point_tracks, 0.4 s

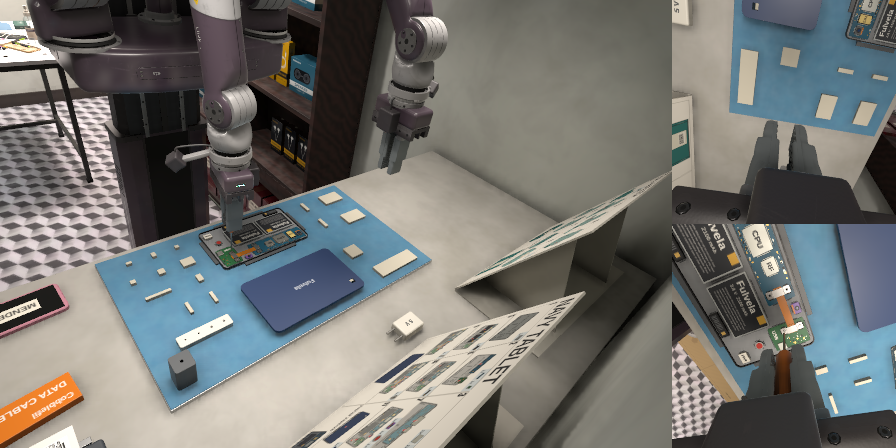R -195 -7 761, -14 79 60, 49 58 -65, 16. L 103 -114 773, -14 78 60, -64 -54 55, 14. Base. Camera 578, 14 -79 -60
0: (230.0, 163.4, 0.688)
1: (227.8, 213.8, 0.772)
2: (234.1, 225.0, 0.749)
10: (404.1, 102.4, 0.701)
11: (382.6, 159.0, 0.783)
12: (395.3, 167.2, 0.764)
base: (0.000, 0.000, 0.000)

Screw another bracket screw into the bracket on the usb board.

0: (228.9, 162.8, 0.689)
1: (222.5, 217.7, 0.760)
2: (237.8, 220.2, 0.761)
10: (404.0, 102.4, 0.701)
11: (382.5, 159.0, 0.783)
12: (395.2, 167.2, 0.764)
